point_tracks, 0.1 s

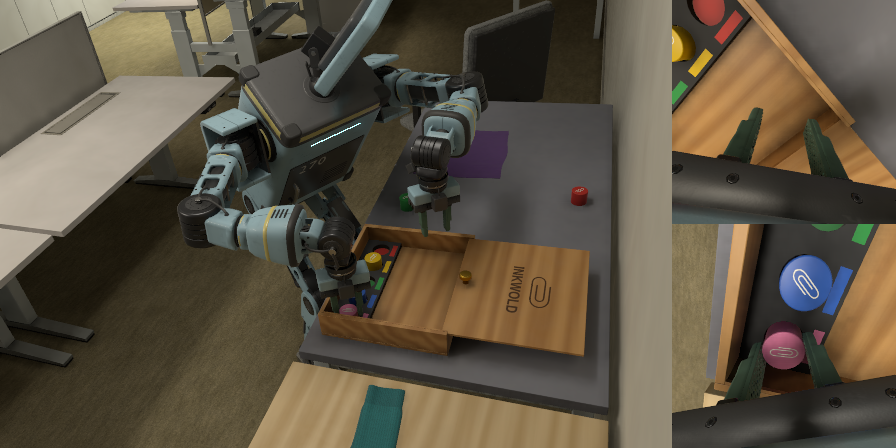R 28 197 1410, 13 80 58, 98 -20 6, 41. L 240 9 1499, 14 81 57, 96 -25 12, 45. Base. Camera 1017, -13 -81 -57
0: (340.9, 269.8, 1.340)
1: (334.3, 312.9, 1.408)
2: (360.4, 307.3, 1.412)
10: (432.3, 184.9, 1.430)
11: (447.5, 223.5, 1.502)
12: (422.0, 230.3, 1.495)
base: (0.000, 0.000, 0.000)

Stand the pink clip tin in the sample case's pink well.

0: (340.9, 270.2, 1.340)
1: (331.1, 313.9, 1.408)
2: (363.7, 306.9, 1.413)
10: (436.5, 183.2, 1.433)
11: (456.1, 220.3, 1.508)
12: (421.3, 230.2, 1.495)
